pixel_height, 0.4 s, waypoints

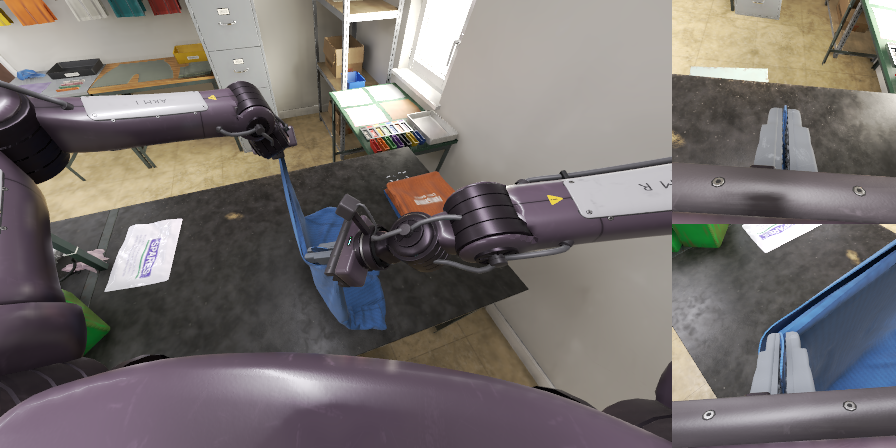R -43 387 206, -75 62 24, 31 0 95, 3. L -175 393 582, -17 58 80, 96 -8 26, 3. Base. Head 4 54. Camera 799, 0 81 59, 100 0 0

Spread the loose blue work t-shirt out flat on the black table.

R329251412499499500497 L287139406501500499497 B489528500
